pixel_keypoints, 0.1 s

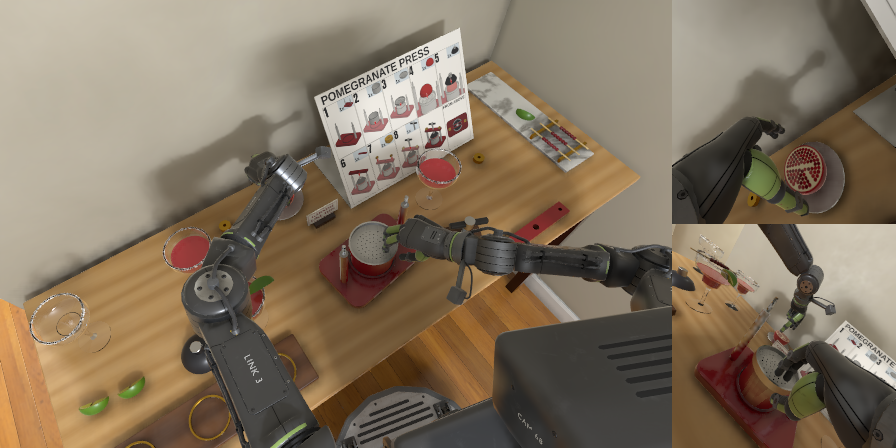R 131 58 906, -33 28 90, -79 -60 -10, 25, tips 15 26 125, 25 65 126, 7 66 126, -10 42 57, -21 40 52. L -152 -99 1015, -4 42 91, 57 76 -32, 96, tips 15 12 123, 24 -106 124, 6 -107 125, -10 -40 66, -22 -39 59. Base. Camera 915, -2 -50 -87

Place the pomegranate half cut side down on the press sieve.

R592510480580553486543511479t500469500i500532499m500531500r500497504l500499503 L432397500t501500500m500500500r500500499l500500500 B500500500
